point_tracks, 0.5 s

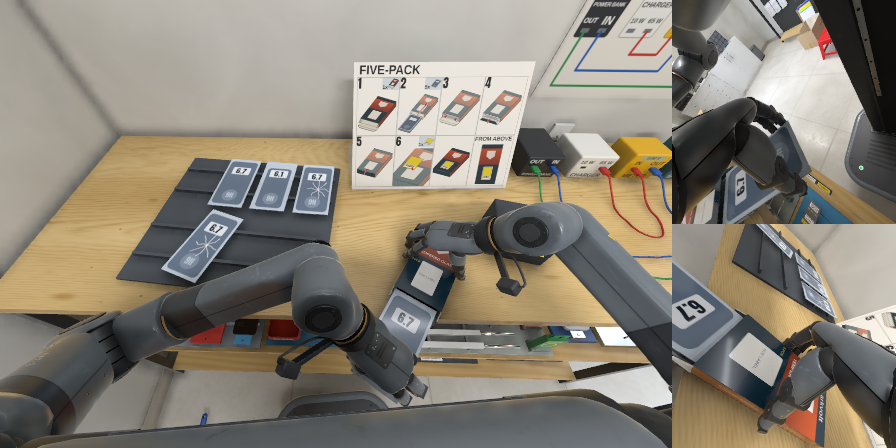R 207 81 577, 4 55 83, -84 -43 33, 96, tips 17 -14 122, 29 102 125, 6 100 125, -17 99 121. L 73 251 454, 6 54 84, -84 -43 34, 83, tips 17 3 124, 28 -97 125, 6 -97 125, -14 -43 56. Base. Head -4 53. Camera 533, 0 -61 -80
0: (449.5, 231.0, 0.477)
1: (458.8, 274.1, 0.558)
2: (406.7, 248.2, 0.596)
3: (0.017, -0.014, 0.122)
4: (0.029, 0.102, 0.125)
5: (0.006, 0.100, 0.125)
6: (-0.017, 0.099, 0.121)
10: (384.9, 365.8, 0.353)
11: (352.2, 354.1, 0.472)
12: (406.8, 392.2, 0.436)
13: (0.017, 0.003, 0.124)
14: (0.028, -0.097, 0.125)
15: (0.006, -0.097, 0.125)
16: (-0.014, -0.043, 0.056)
base: (0.000, 0.000, 0.000)
head: (-0.073, 0.921)

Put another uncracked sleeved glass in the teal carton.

0: (449.1, 231.6, 0.480)
1: (455.5, 273.0, 0.562)
2: (409.2, 250.1, 0.596)
3: (0.018, 0.000, 0.125)
4: (0.030, 0.097, 0.125)
5: (0.005, 0.099, 0.125)
6: (-0.020, 0.098, 0.121)
10: (411.0, 312.4, 0.398)
11: (378.6, 316.1, 0.513)
12: (422.4, 343.1, 0.483)
13: (0.018, -0.012, 0.125)
14: (0.028, -0.090, 0.126)
15: (0.006, -0.089, 0.125)
16: (-0.013, -0.042, 0.057)
